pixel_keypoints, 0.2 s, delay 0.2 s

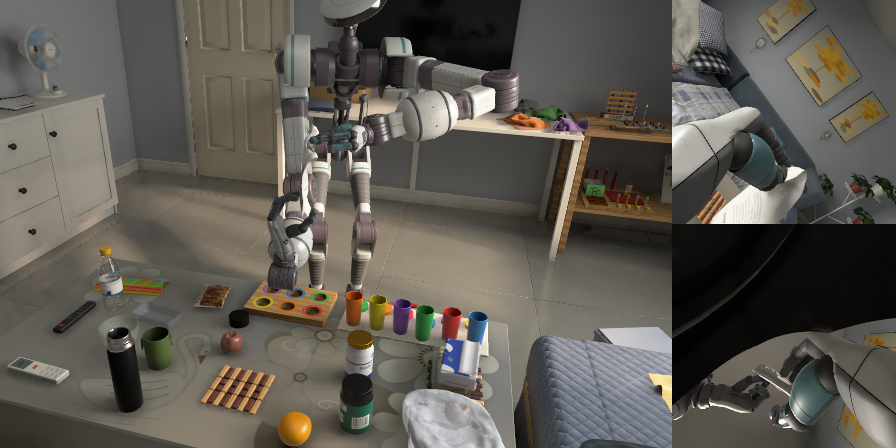R -94 -53 1488, 69 -60 -42, -72 -63 -28, 50, tips 21 23 153, 29 93 155, 6 93 154. L -55 -222 1379, -94 16 -29, -33 -39 86, 0, tips 16 -48 153, 25 -62 154, 8 -56 79. Camera 967, 3 -91 -41

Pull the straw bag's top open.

R440505497474479496459457498t500500500i500498500m500498500 L520368500t507486496i502513495m500500500
